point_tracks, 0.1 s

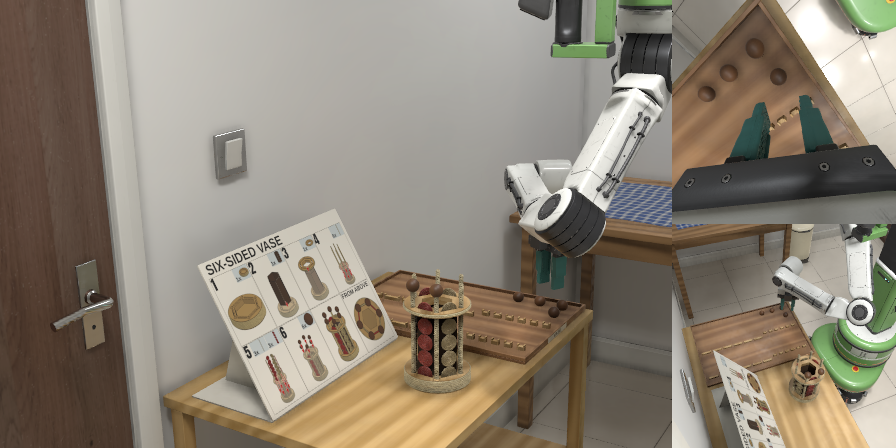R 457 120 1951, 3 96 28, 46 23 -86, 35. Base. Camera 774, -3 -96 -28
0: (551.5, 225.2, 1.918)
1: (540.9, 275.5, 1.974)
2: (558.0, 282.9, 1.927)
base: (0.000, 0.000, 0.000)

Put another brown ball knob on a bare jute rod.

0: (555.4, 236.7, 1.936)
1: (545.2, 285.9, 1.994)
2: (561.6, 293.8, 1.946)
